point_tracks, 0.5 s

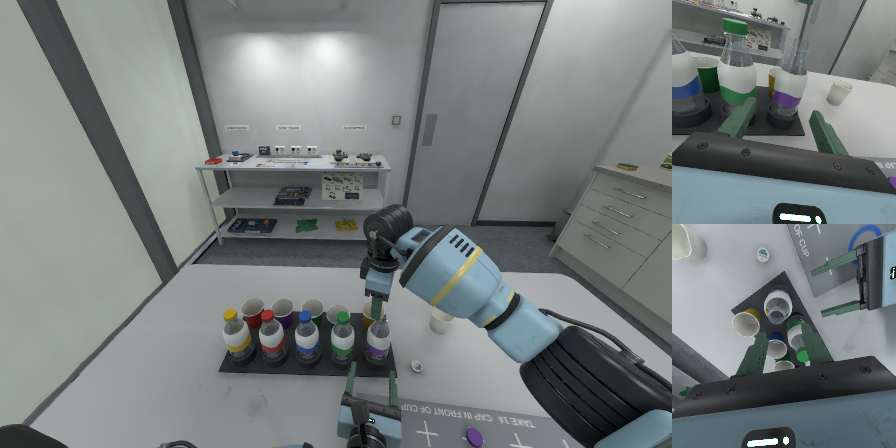R 99 186 519, 1 87 48, -36 45 -81, 47. L 82 337 504, 22 -32 92, 97 12 -19, 76. Base. Camera 646, 0 -87 -49
0: (382.5, 262.4, 0.460)
1: (380.5, 293.0, 0.546)
2: (374.4, 314.8, 0.491)
10: (366.8, 436.8, 0.394)
11: (393.1, 378.2, 0.495)
12: (350.4, 367.8, 0.513)
base: (0.000, 0.000, 0.000)

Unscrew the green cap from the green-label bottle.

0: (380.8, 262.3, 0.460)
1: (379.2, 292.9, 0.546)
2: (373.0, 314.7, 0.491)
10: (365.3, 436.8, 0.393)
11: (392.0, 378.1, 0.495)
12: (349.3, 367.7, 0.513)
base: (-0.013, 0.062, 0.004)
